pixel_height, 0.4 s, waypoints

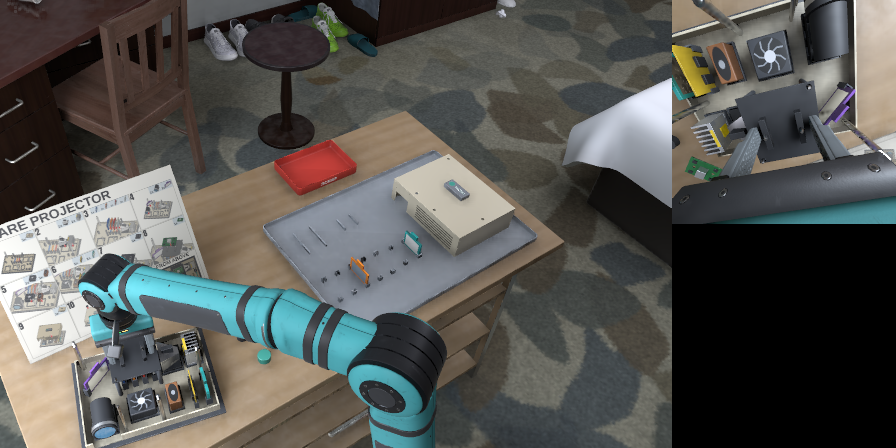R -353 1135 718, 0 100 0, -93 0 -36, 66. Camera 1216, 4 72 70, 100 -6 0

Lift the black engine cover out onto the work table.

R130351081500500500473
